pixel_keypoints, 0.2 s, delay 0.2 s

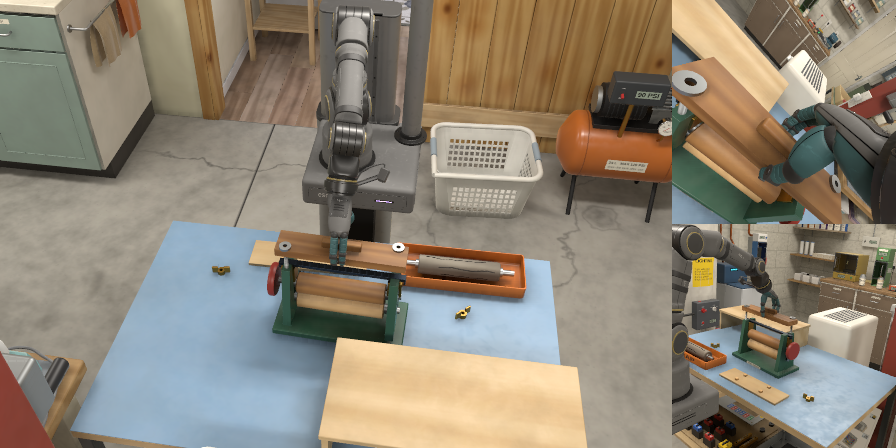R 11 51 1327, 0 73 69, -20 67 -71, 50, tips 12 7 105, 20 70 105, 6 70 105. Base. Camera 2024, 0 -73 -68

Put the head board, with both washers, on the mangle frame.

R505471502507525498502554506t502528495i499486498m499485496 B500500500
